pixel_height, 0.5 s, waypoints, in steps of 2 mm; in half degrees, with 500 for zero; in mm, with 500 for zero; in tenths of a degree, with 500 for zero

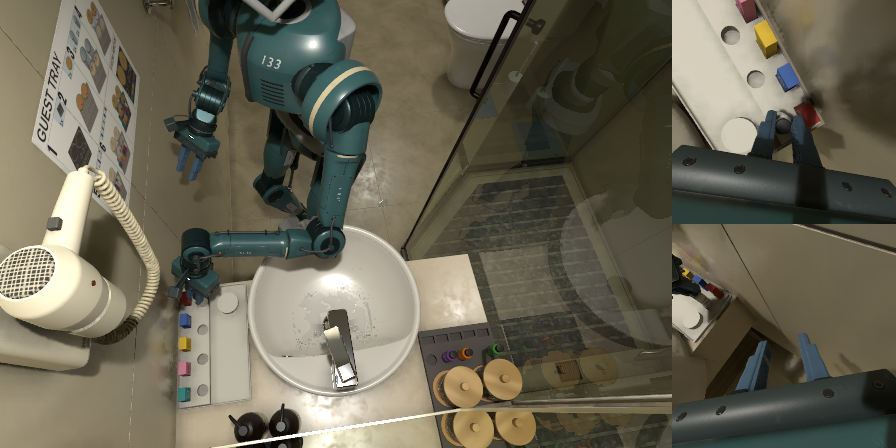R -370 930 580, -42 74 -53, -79 0 62, 35. L -330 1029 265, -22 92 -32, -83 -1 56, 20. Base. Camera 1912, 3 91 42, 100 -3 0

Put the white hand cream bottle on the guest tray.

R186171491 L191293455499500500492 B500500500
